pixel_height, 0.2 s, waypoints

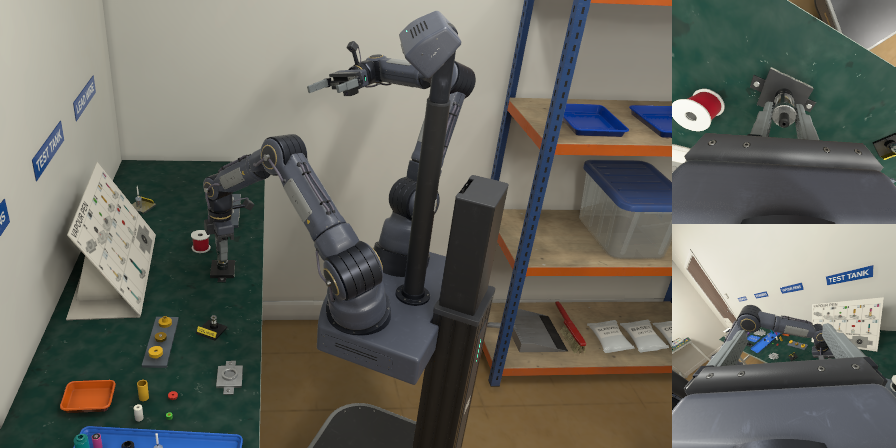R 4 632 1842, -69 7 -72, -68 28 68, 110. L -280 1094 1675, -1 100 0, 41 0 -91, 31. Base. Camera 1159, 3 50 86, 100 -5 0

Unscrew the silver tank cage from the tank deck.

R325087527500500500500 L221252065500441500469 B500499500
